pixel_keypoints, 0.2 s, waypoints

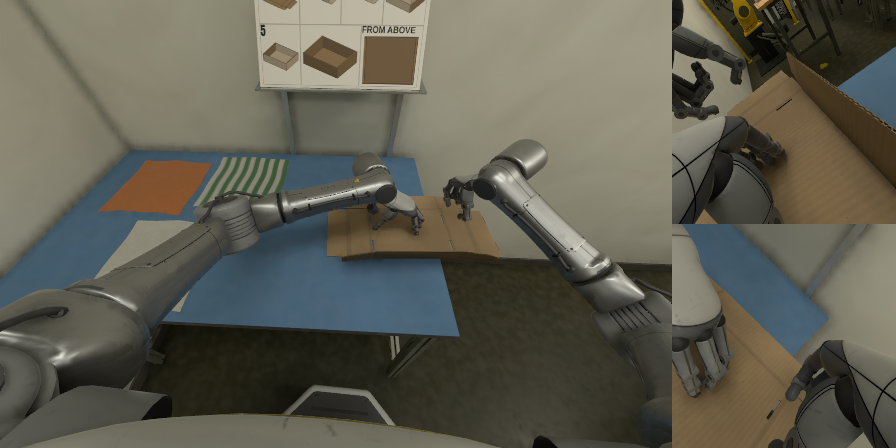R 341 -36 720, 2 76 65, -19 -63 75, 27, tips 15 21 122, 17 81 123, 6 47 80, -11 43 72. L 184 16 760, -4 63 77, -100 -2 -3, 104, tips 9 10 133, 25 -113 135, 7 -112 135, -11 -113 132. Base. Head 5 50. Camera 1414, 0 -64 -77

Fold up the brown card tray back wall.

R624413551618476531608462542t500500500i500500500m500500500r500500500 L569467508539508504577510508t500500500i500500500m500498501r500500500 B500500500
